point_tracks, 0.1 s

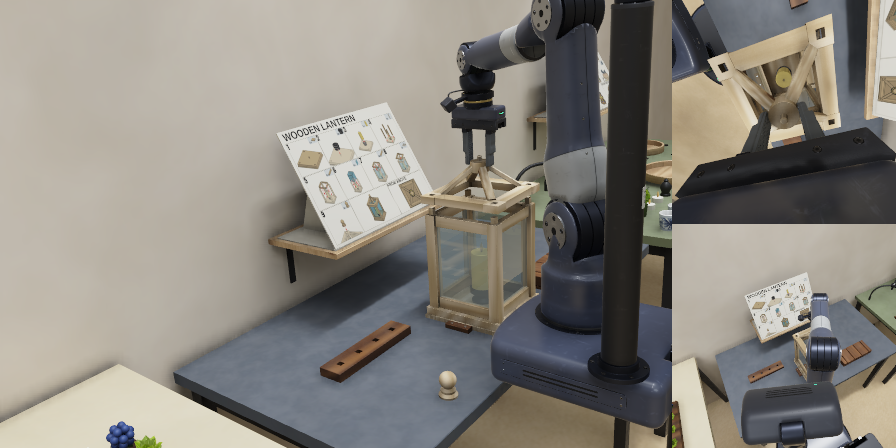R 321 -143 1527, 9 95 31, -75 -14 65, 41. Base. Camera 1462, -9 -95 -31
0: (476.8, 105.6, 1.490)
1: (490.5, 160.1, 1.507)
2: (466.4, 158.0, 1.547)
base: (0.000, 0.000, 0.000)

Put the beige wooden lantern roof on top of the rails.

0: (476.1, 107.4, 1.490)
1: (487.9, 161.7, 1.511)
2: (467.7, 159.9, 1.544)
